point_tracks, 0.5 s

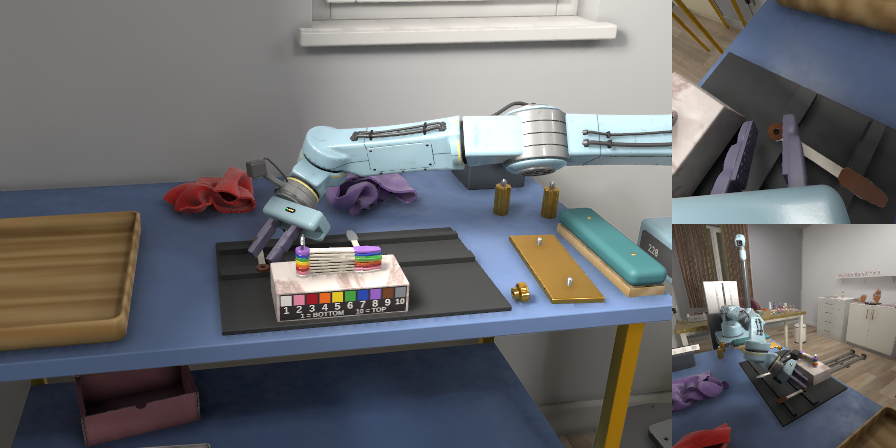R -117 39 1140, -53 77 -35, -77 -27 58, 28. Camera 547, 1 -91 -41
0: (301.2, 189.2, 1.183)
1: (269.2, 253.0, 1.126)
2: (246.9, 244.1, 1.154)

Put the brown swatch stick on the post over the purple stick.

0: (300.9, 199.0, 1.184)
1: (268.8, 263.3, 1.127)
2: (246.5, 254.0, 1.155)
